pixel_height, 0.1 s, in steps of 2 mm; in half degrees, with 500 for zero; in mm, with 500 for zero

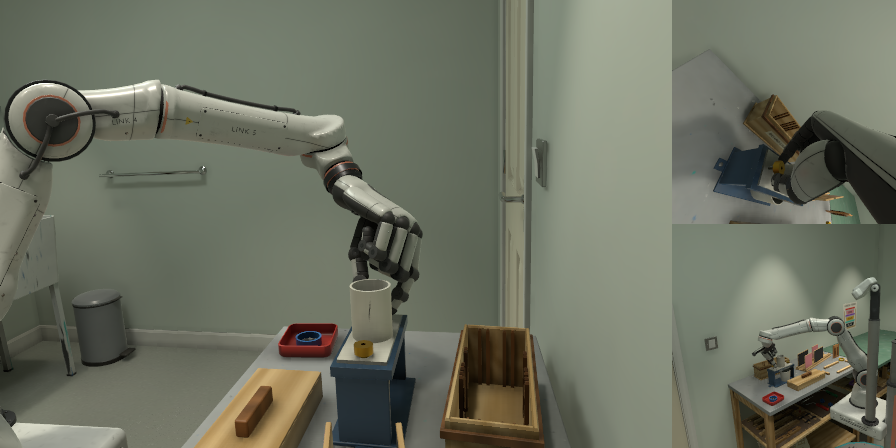R 50 275 775, -20 91 -37, 88 0 -47, 7, tips 20 47 177, 22 88 178, 10 63 92, -14 60 82, -31 59 74. Camera 1245, -1 19 98, 100 6 0

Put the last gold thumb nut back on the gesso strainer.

R378302482500500500493t502506498i501492498m500500500r500500499l501500500
